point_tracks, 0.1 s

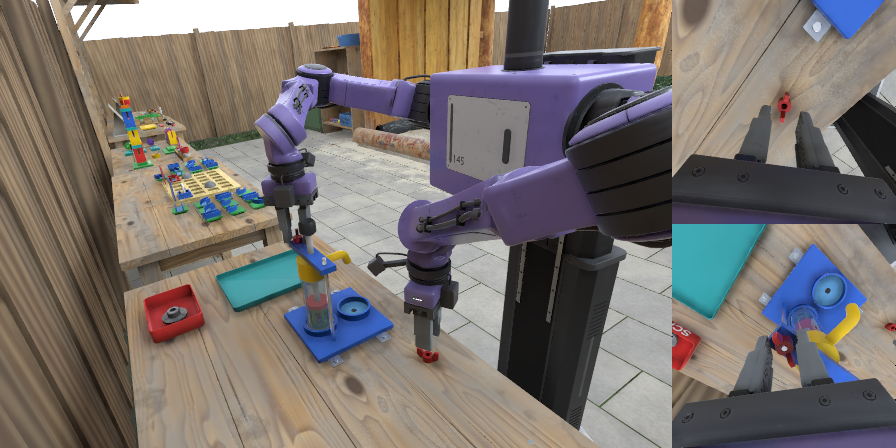R -77 22 765, 10 91 41, 98 -1 -22, 30. L 162 195 673, 9 91 41, 52 -40 76, 30. Base. Camera 525, -10 -91 -41
0: (287.4, 176.9, 0.716)
1: (284.5, 234.3, 0.770)
2: (308.3, 234.2, 0.759)
10: (427.3, 276.0, 0.623)
11: (431.7, 325.4, 0.691)
12: (422.0, 342.9, 0.654)
base: (0.000, 0.000, 0.000)

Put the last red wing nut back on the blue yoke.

0: (286.2, 169.7, 0.710)
1: (283.4, 228.1, 0.764)
2: (307.3, 227.9, 0.754)
10: (427.3, 281.2, 0.627)
11: (431.6, 329.8, 0.696)
12: (422.0, 347.5, 0.658)
